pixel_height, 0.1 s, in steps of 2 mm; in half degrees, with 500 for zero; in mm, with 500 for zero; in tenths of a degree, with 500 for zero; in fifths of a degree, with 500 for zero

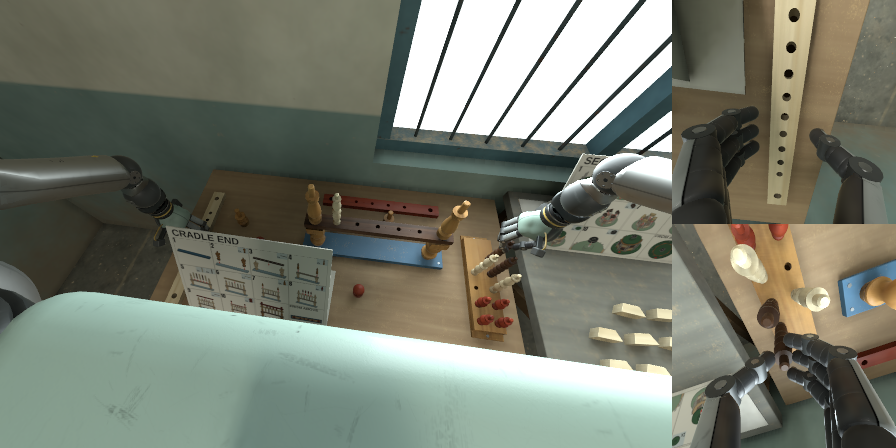R 501 670 318, -6 100 3, -92 -7 39, 18, tips 0 -19 145, 23 9 144, 0 17 146, -23 10 144. L -477 756 390, 4 100 0, -99 4 13, 58, tips 0 39 145, 23 -37 146, 0 -37 147, -23 -36 147. Base. Head 8 60. Camera 1543, 0 87 50, 100 0 0

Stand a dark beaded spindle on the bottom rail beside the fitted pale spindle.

R510243437500500500485t500508497i500494498m500494498r500494498 L190234394500500500499t500500500i500500500m500500500r500499500 B500500500
